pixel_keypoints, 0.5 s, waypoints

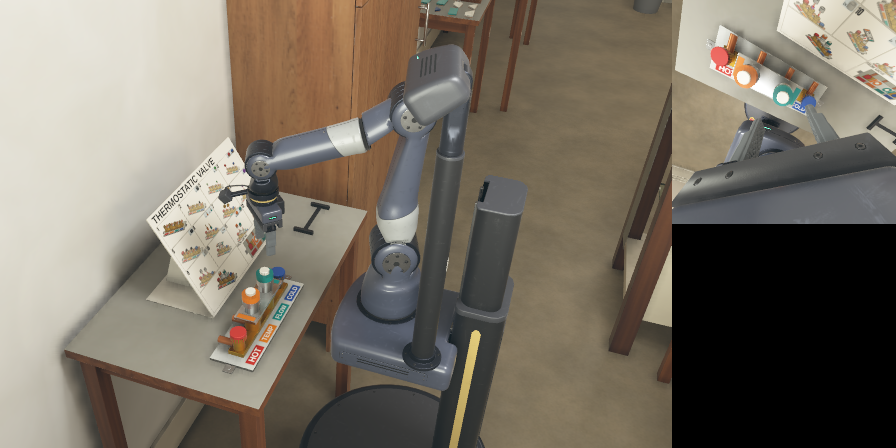R -166 42 1631, -3 81 59, -43 -54 72, 60. Base. Camera 1218, 3 -81 -59

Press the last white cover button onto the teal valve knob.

done
